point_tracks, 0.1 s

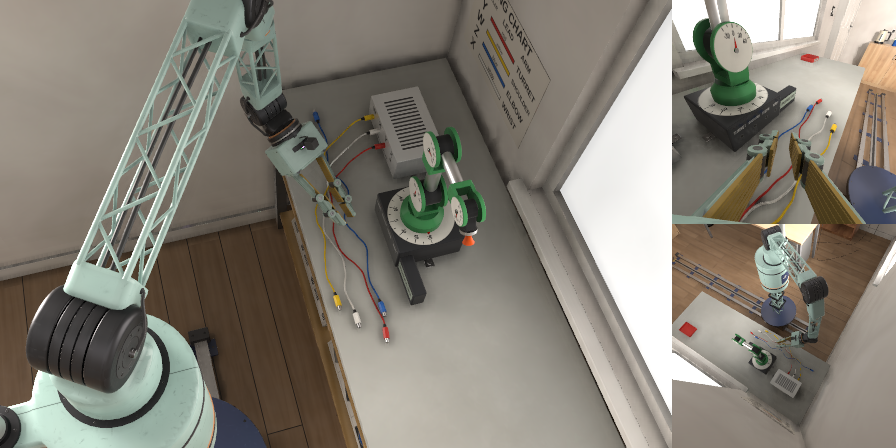R 16 -28 1864, 56 78 29, -69 63 -35, 23. Base. Camera 1718, 5 -47 -88
0: (314.2, 174.3, 1.830)
1: (347.0, 206.8, 1.872)
2: (335.3, 217.4, 1.857)
base: (0.000, 0.000, 0.000)

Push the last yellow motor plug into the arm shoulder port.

0: (317.5, 183.5, 1.818)
1: (346.2, 221.1, 1.853)
2: (332.4, 229.8, 1.840)
